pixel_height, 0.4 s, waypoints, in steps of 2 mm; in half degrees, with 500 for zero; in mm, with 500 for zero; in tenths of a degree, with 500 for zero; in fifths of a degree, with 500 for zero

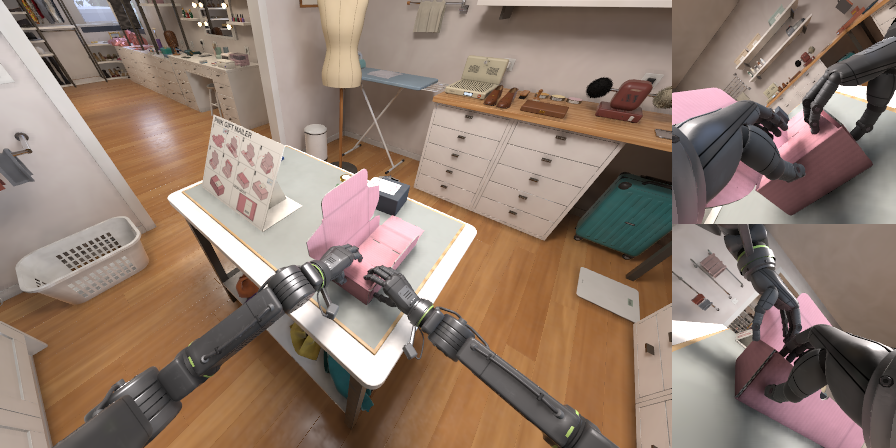R 94 539 351, -53 60 60, -41 -80 45, 43, tips 13 12 105, 18 67 106, 3 67 105, -10 68 102, -24 69 92. L 37 506 379, 33 86 38, -56 50 -66, 52, tips 13 -7 105, 18 -72 106, 3 -72 106, -10 -72 102, -23 -74 91. Base. Head 0 43. Camera 1404, 0 68 74, 100 0 0

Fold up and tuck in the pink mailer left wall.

R371285432499499500515t500492500i500507500m500507499r500506500l501505500 L351271441500500500499t500500500i501499499m500501500r500500500l500500500 B500500500
